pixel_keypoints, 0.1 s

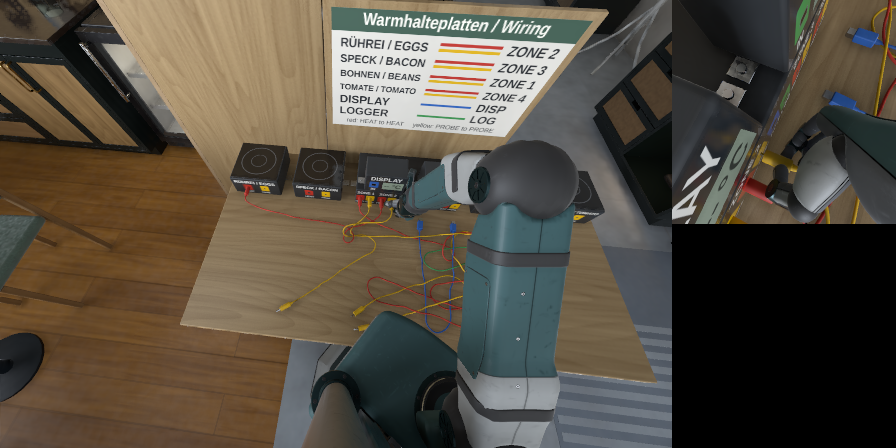R 184 -56 881, -55 -13 83, 73 40 55, 1, tips 18 35 105, 19 57 107, 7 44 64. Base. Head 42 62. Camera 1579, 0 -47 -88

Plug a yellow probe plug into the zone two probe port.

R580480499551475502552477496t502516491i503484490m500501499 B500500500 E499500
